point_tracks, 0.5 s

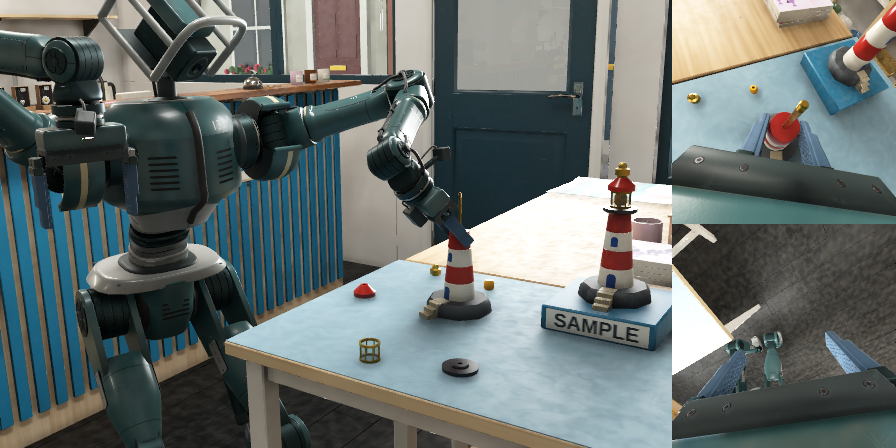R -344 -16 1042, 3 97 24, -80 16 -57, 110. L 228 23 1369, 65 65 38, 32 22 -92, 40. Base. Camera 497, -3 -97 -24
0: (79.7, 125.6, 1.013)
1: (133.7, 204.5, 1.079)
2: (41.4, 218.9, 1.004)
10: (418.8, 191.6, 1.323)
11: (466.3, 239.2, 1.342)
12: (451.1, 231.5, 1.397)
base: (0.000, 0.000, 0.000)

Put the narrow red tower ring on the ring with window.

0: (79.7, 125.7, 1.013)
1: (133.6, 204.6, 1.079)
2: (41.4, 219.0, 1.004)
10: (418.7, 191.7, 1.323)
11: (470.9, 241.5, 1.326)
12: (446.9, 229.5, 1.412)
